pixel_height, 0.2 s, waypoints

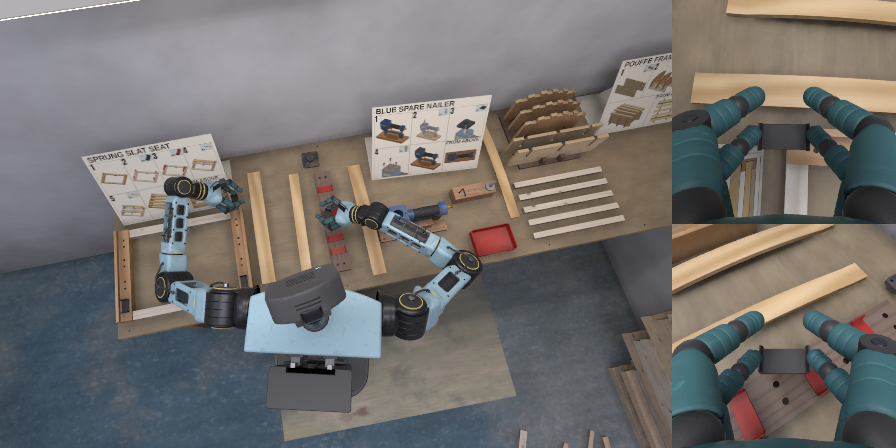R -33 1286 476, -75 60 27, 33 -1 94, 29, tips 19 -23 131, 19 22 131, -19 28 132, -19 -27 132. L -343 1282 529, 62 77 16, 24 0 -97, 28, tips 19 22 131, 19 -22 131, -19 -27 132, -19 28 132. Base. Camera 1400, 1 95 32, 100 -1 0

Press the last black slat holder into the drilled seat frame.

R323211115500489500501t500500500i500501500m500465485r500535485 L225202115500522500501i500500500m500535485r500465485 B500499500
